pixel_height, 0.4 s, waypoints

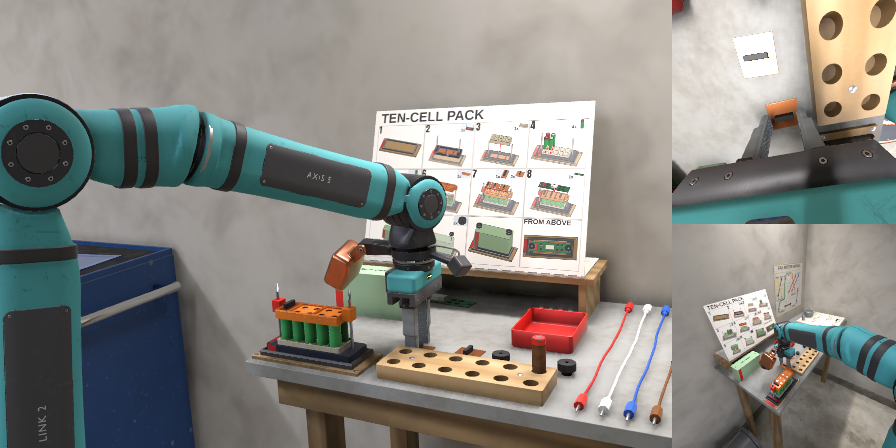R 104 394 1044, 0 100 0, -49 0 -87, 35. Base. Camera 412, -1 19 98, 100 7 0

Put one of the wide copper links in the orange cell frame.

R417341015500499500500 B500500500
